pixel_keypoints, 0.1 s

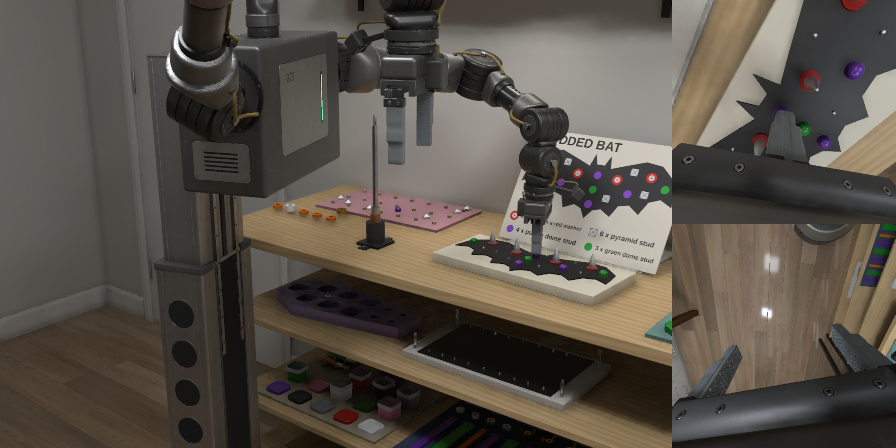R 99 -104 1113, 2 96 29, 38 -28 88, 110. L 460 55 1928, 2 96 29, -37 28 -88, 0. Base. Camera 679, -2 -96 -29

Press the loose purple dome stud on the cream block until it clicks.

R576245500560397500589368500 L700460500697537500699533500 B500500500
